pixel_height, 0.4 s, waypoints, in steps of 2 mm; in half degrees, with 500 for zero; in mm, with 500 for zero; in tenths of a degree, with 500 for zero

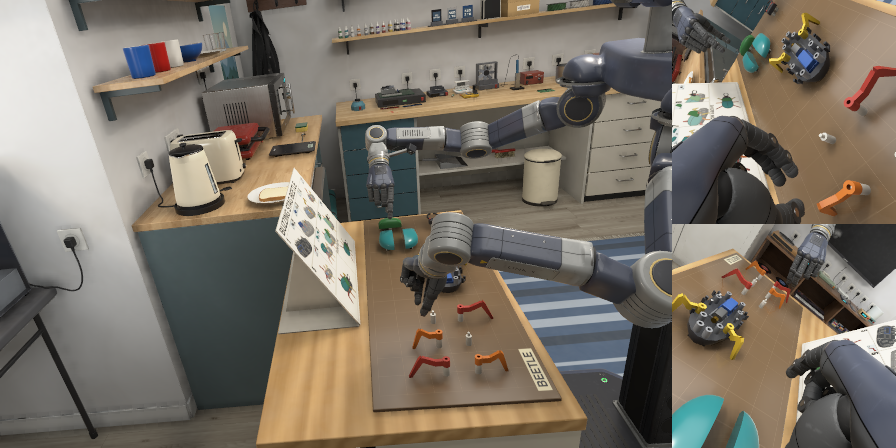R 89 538 1205, -1 97 -25, -3 -25 -97, 62, tips 15 -6 124, 15 99 125, 6 44 74, -10 40 66, -22 39 59. L 111 550 760, -25 97 2, -6 1 -100, 19, tips 15 -30 124, 23 -64 126, 6 -63 126, -10 -40 66, -21 -39 60. Base. Camera 1480, -5 42 91, 99 12 0

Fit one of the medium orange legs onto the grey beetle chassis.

R388211471500500500501t500500500i500500500m500500500r500500500l500500499 L423319449499498500499t500500500i500499500r500500500l500500499
